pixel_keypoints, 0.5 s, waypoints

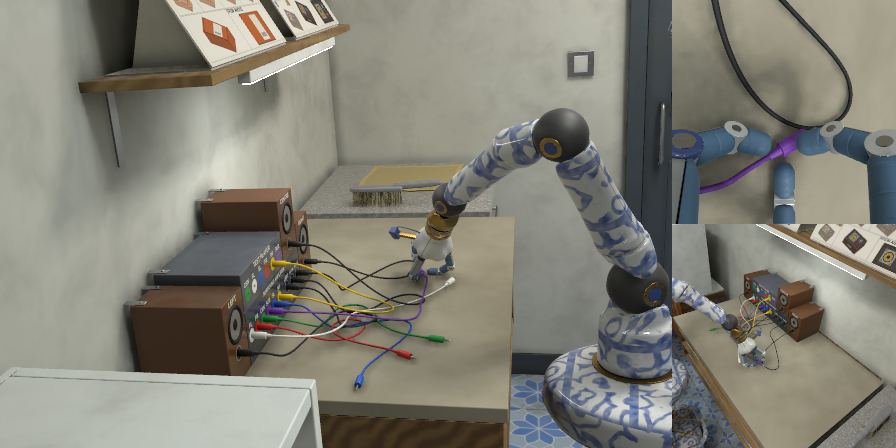R 202 113 1834, -16 66 74, 60 -53 60, 23, tips 0 -20 132, 17 10 133, -17 10 133. Base. Camera 687, -8 -95 -30

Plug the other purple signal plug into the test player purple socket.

R597522501580577502588565499t500505500i494497500m504498500 B500500500
